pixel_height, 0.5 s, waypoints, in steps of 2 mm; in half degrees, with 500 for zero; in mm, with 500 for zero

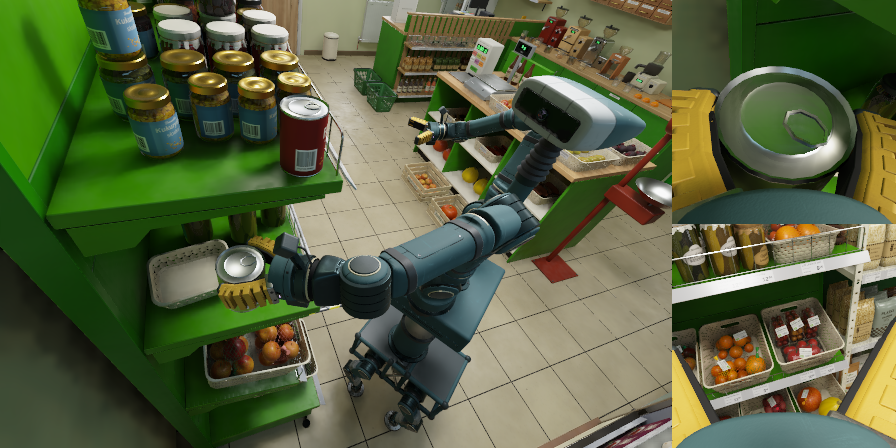R 378 606 1143, -100 7 -4, -5 -7 100, 87. L -95 420 295, -93 26 25, 25 0 97, 66. Camera 1956, 9 71 70, 99 -13 0

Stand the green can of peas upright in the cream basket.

R411130675 L195279706500493498490
